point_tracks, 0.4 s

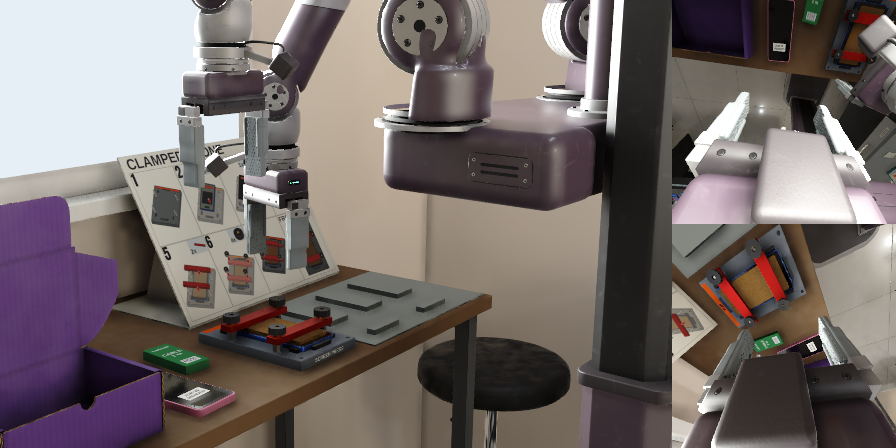R -85 40 1371, 0 98 22, 59 18 -79, 94. L -136 -65 1189, 0 98 22, 64 -16 75, 94. Base. Camera 497, 0 -98 -22
0: (274.1, 167.7, 1.345)
1: (253.8, 243.4, 1.416)
2: (297.4, 259.5, 1.327)
10: (222.4, 71.9, 1.163)
11: (257.1, 164.8, 1.231)
12: (189.8, 176.3, 1.146)
base: (0.000, 0.000, 0.000)

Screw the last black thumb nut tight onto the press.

done
